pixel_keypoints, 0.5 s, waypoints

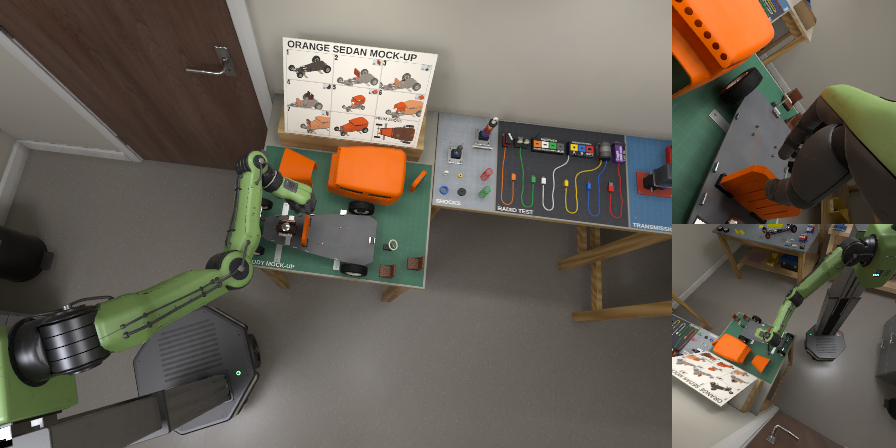R -96 -42 1279, 11 60 79, 98 5 -17, 13, tips 15 27 125, 15 67 125, 7 44 74, -10 40 66. Base. Camera 2220, 0 -26 -97

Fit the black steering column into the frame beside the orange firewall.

R429457452448474468454471466t500500500i500500500m500500500r500500500 B500500500
